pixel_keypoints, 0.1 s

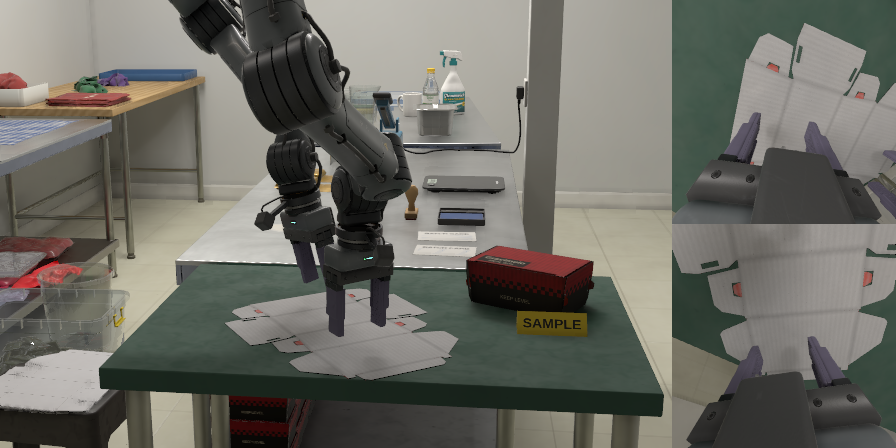R 33 148 1463, -1 96 27, 84 -14 53, 66. L -26 91 1675, 24 95 22, 54 6 -84, 64. Base. Camera 551, -1 -97 -24

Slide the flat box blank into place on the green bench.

R522544502508661509532652495 L467491502491591512478586492
